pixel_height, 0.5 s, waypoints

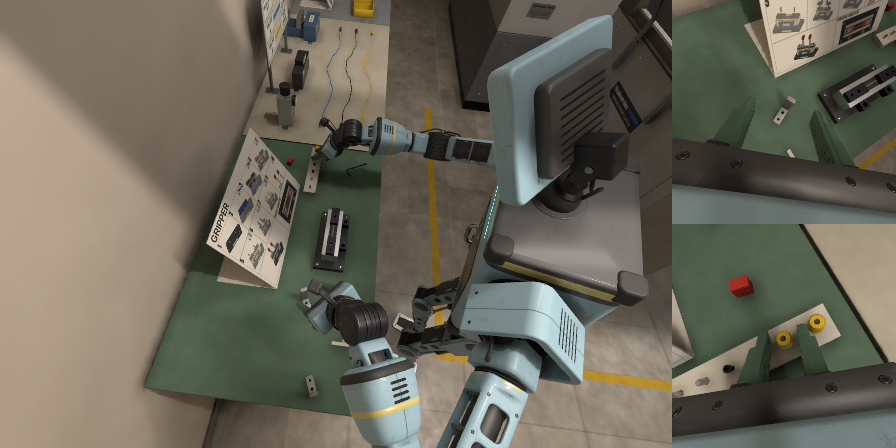R -18 939 903, -58 78 23, 37 1 93, 30. L -8 748 259, -46 74 49, 73 0 69, 62. Base. Camera 984, 5 85 53, 100 -6 0

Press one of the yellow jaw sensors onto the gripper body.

R316154044500500500470 L312295236 B500500500
